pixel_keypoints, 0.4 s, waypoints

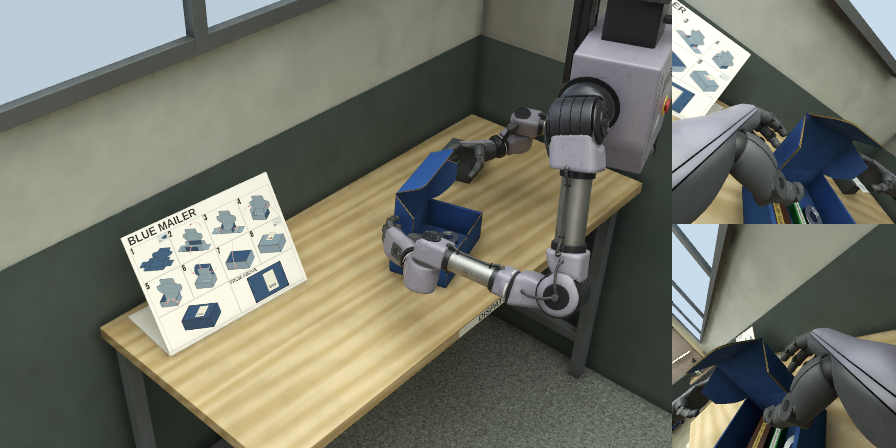R 330 -147 2402, -46 71 -53, -89 -33 32, 64, tips 15 8 125, 25 92 123, 5 83 126, -14 83 122, -36 83 110. L 188 13 2182, 43 -27 86, 88 34 -33, 65, tips 15 -9 124, 25 -94 123, 5 -84 125, -14 -84 122, -36 -83 109. Base. Camera 1451, -1 -82 -58

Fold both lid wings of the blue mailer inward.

R608361516613411516587404509t500501500i499492502m500500500r500501500l500502499 L521515513562510505538489509t500500500i499510502m500500500r500499500l499498500
